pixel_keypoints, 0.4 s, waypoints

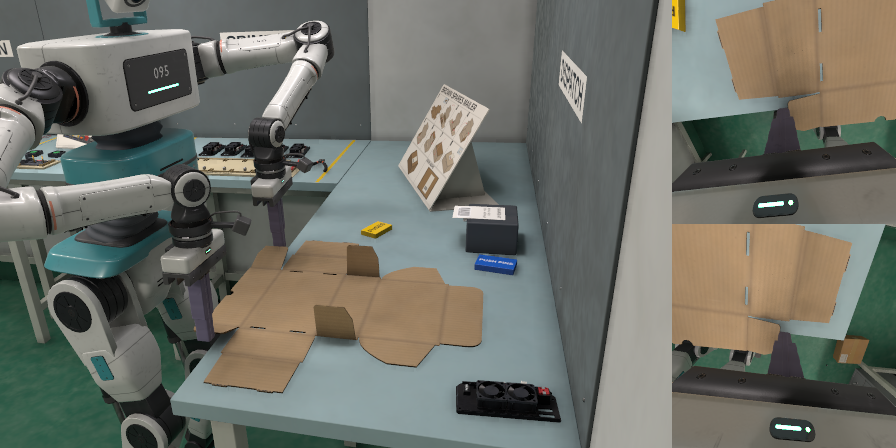R -223 185 972, 4 94 33, -25 33 -91, 0. L -129 43 1303, 6 90 43, -25 43 -87, 0. Base. Camera 564, -5 -92 -38

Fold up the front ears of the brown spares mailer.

R363534505379616523373629520 L433440479435521464438515470 B500500500
